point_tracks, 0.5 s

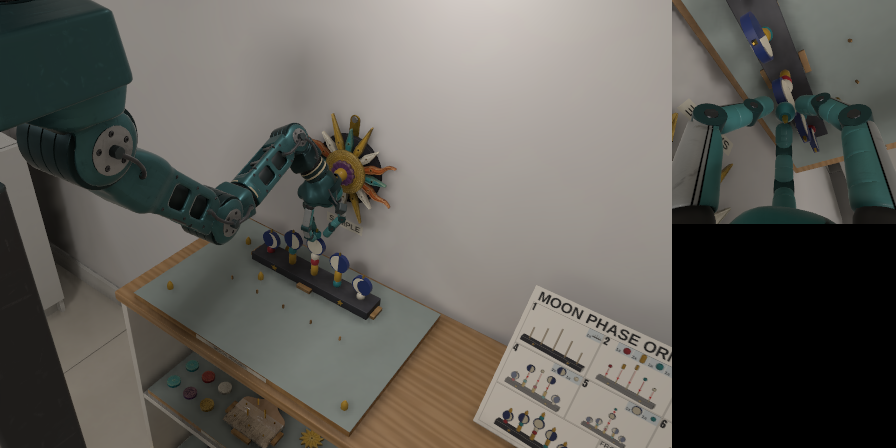R -43 17 1306, -7 81 59, -100 -5 -5, 25, tips 0 -21 152, 19 11 152, -18 10 152. Base. Camera 952, 8 -81 -58
0: (319.3, 186.7, 1.236)
1: (326.2, 230.7, 1.307)
2: (306.8, 229.7, 1.305)
3: (0.000, -0.021, 0.152)
4: (0.019, 0.011, 0.152)
5: (-0.018, 0.010, 0.152)
base: (0.000, 0.000, 0.000)

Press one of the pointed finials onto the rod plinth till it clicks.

0: (316.8, 177.7, 1.221)
1: (323.3, 222.6, 1.292)
2: (304.8, 221.7, 1.290)
3: (0.000, -0.020, 0.151)
4: (0.016, 0.009, 0.150)
5: (-0.015, 0.009, 0.150)
